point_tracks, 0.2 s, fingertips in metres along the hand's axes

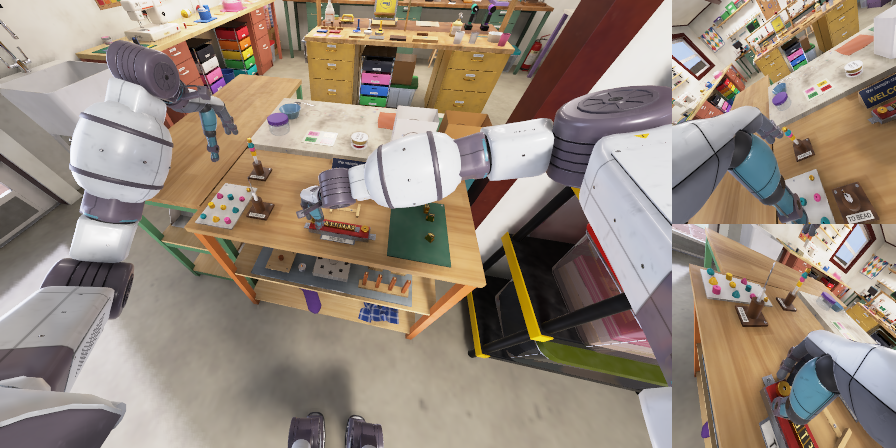R -71 -16 762, 0 62 78, -48 -69 55, 31, tips 22 32 153, 33 84 155, 9 84 154. L -341 -250 679, 0 62 79, -6 78 -62, 119, tips 21 13 152, 30 -130 154, 6 -130 154. Base. Camera 1477, 0 -62 -79
0: (311.0, 192.6, 0.668)
1: (317.2, 223.5, 0.748)
2: (310.9, 213.4, 0.776)
3 thumb: (0.022, 0.032, 0.153)
4 index: (0.033, 0.084, 0.155)
5 middle: (0.009, 0.084, 0.154)
10: (204.5, 99.0, 0.585)
11: (213.6, 154.3, 0.637)
12: (230.6, 128.7, 0.722)
13 thumb: (0.021, 0.013, 0.152)
14 index: (0.030, -0.130, 0.154)
15 middle: (0.006, -0.130, 0.154)
base: (0.000, 0.000, 0.000)

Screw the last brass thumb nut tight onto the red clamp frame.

0: (311.5, 192.4, 0.668)
1: (317.0, 222.4, 0.750)
2: (311.8, 214.2, 0.773)
3 thumb: (0.021, 0.037, 0.153)
4 index: (0.033, 0.078, 0.155)
5 middle: (0.009, 0.079, 0.154)
10: (205.0, 98.8, 0.585)
11: (214.0, 154.1, 0.636)
12: (230.9, 128.5, 0.722)
